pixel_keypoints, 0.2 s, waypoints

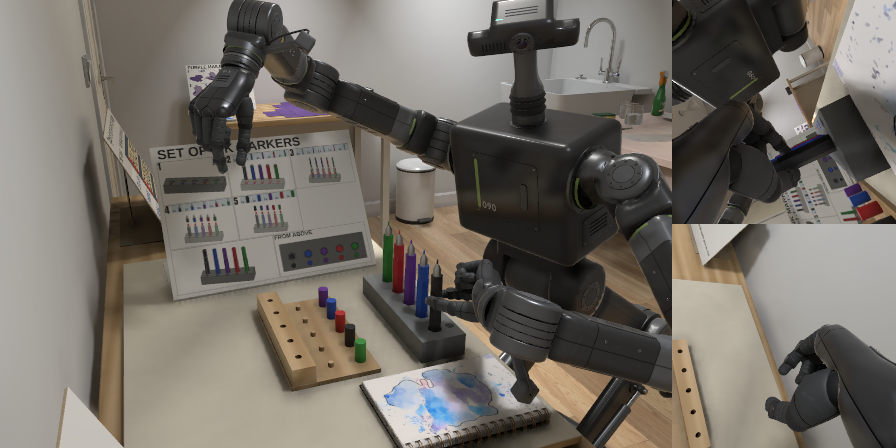R -159 -96 899, 1 94 35, -46 31 -83, 17, tips 15 25 124, 15 69 126, 6 44 74, -10 40 66, -21 39 60. L 161 113 917, -71 3 70, -67 27 -69, 6, tips 16 -32 124, 16 -59 125, 7 -45 62, -10 -43 56, -22 -42 50. Base. Camera 536, -2 -94 -35

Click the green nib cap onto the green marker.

R389284500404400502387409498t500499500i500500500m500500500r500500500l500500500 L671616500597612503604606498t501487496i502513496m500501501r500500500l500500500 B500500500
